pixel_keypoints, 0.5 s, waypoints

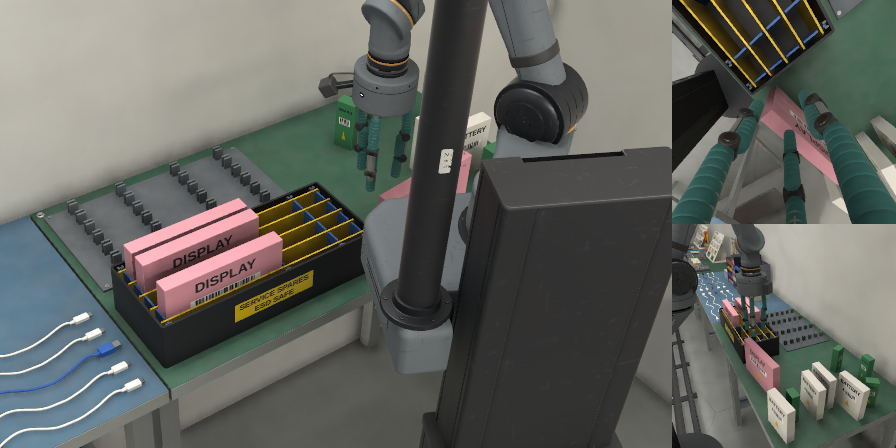R 66 -87 1706, -6 77 64, -68 -50 54, 52. Base. Camera 1187, 6 -77 -64

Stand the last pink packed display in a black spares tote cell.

R603321525610424524579396524 B500500500
